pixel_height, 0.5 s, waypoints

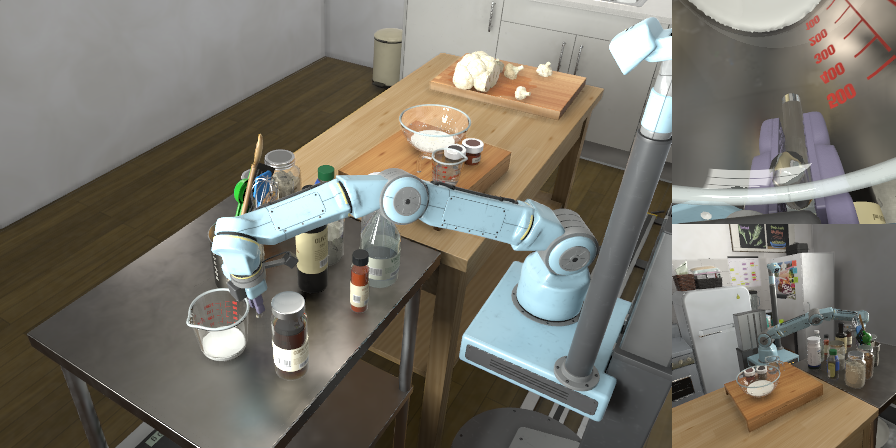R -160 902 964, 13 99 11, -64 0 77, 13. Base. Camera 969, 0 58 81, 100 0 0

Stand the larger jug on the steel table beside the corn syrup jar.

R257305068500500500525 B500500500
